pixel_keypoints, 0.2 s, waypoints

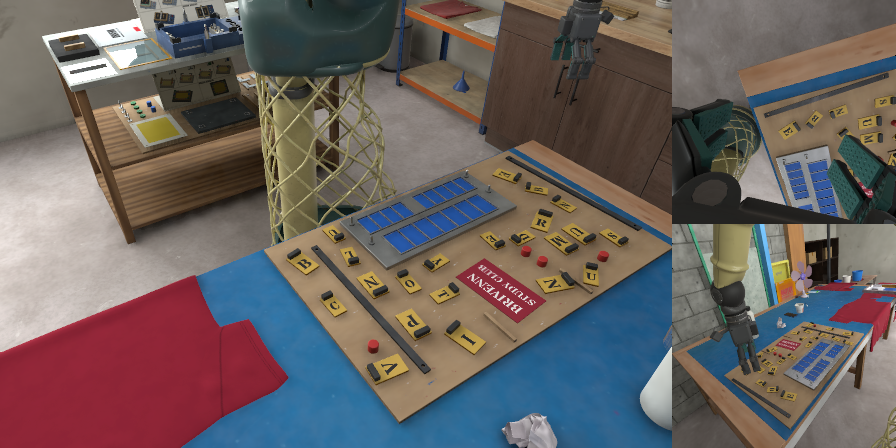R 601 -402 1330, 0 77 64, 1 64 -77, 112. Base. Camera 845, 0 -77 -64

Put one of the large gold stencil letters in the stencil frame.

R743197499 B500500436
